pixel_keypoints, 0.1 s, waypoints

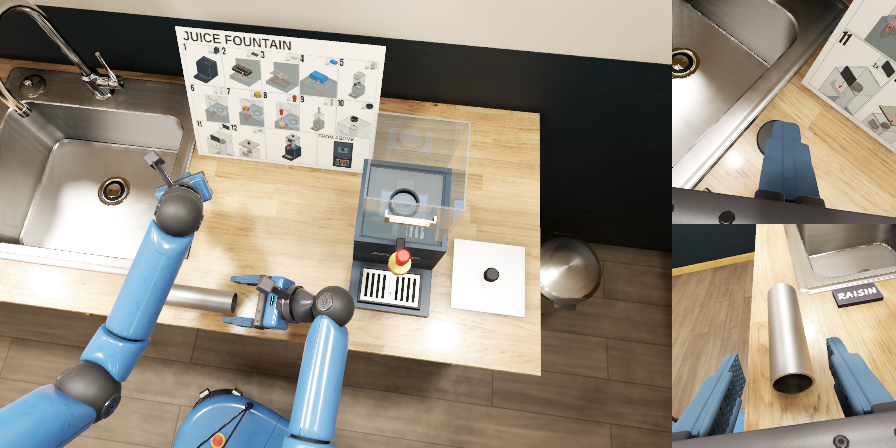R -202 153 913, -89 2 46, 14 -94 31, 70. L -315 -93 966, -23 -35 91, 93 -36 10, 0. Base. Camera 992, -2 -32 -95

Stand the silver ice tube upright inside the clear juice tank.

R446618509392646509402580509 L348458500357431500348436500 B500500500
